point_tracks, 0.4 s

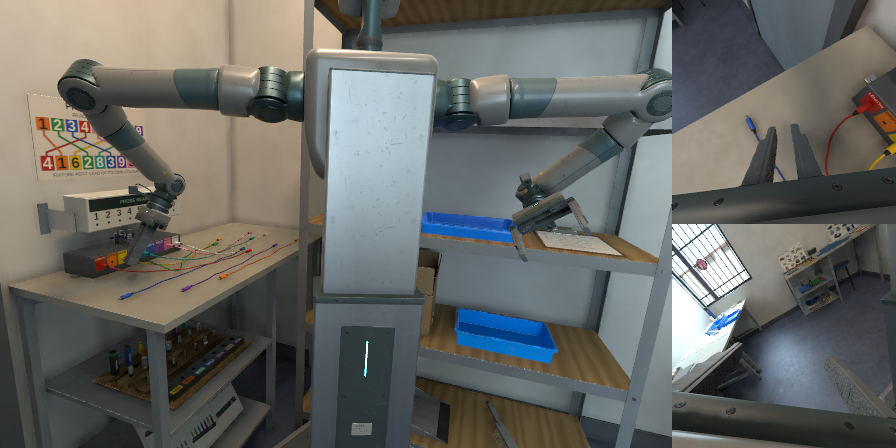R 499 43 829, -27 50 -82, -71 47 52, 128. L -613 109 1079, -37 91 -18, -73 -16 66, 22. Base. Camera 1235, 4 -98 -20
0: (541.4, 216.4, 0.928)
1: (586.8, 226.6, 0.790)
2: (520.6, 255.4, 0.867)
10: (148.6, 223.0, 1.100)
11: (127.6, 258.0, 1.093)
12: (132.7, 261.2, 1.065)
base: (0.000, 0.000, 0.000)

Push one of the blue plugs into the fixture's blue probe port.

0: (541.4, 216.5, 0.928)
1: (586.8, 226.7, 0.791)
2: (520.6, 255.4, 0.867)
10: (142.6, 230.6, 1.060)
11: (121.5, 268.8, 1.036)
12: (131.5, 271.3, 1.019)
